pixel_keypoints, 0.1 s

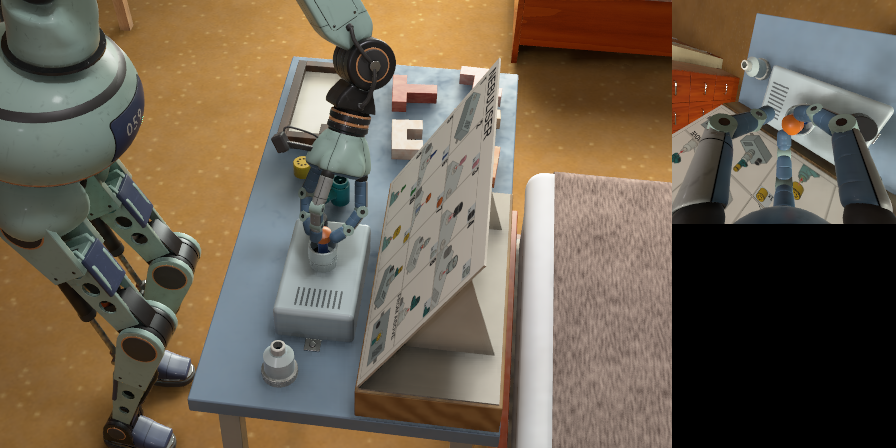R -21 9 1573, -24 95 21, 31 -13 94, 26, tips 0 -21 147, 19 11 147, -18 11 147. Base. Camera 1237, -1 -72 -69

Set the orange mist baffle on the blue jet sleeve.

R505390500479513497491504503t500492500i504504499m496503499
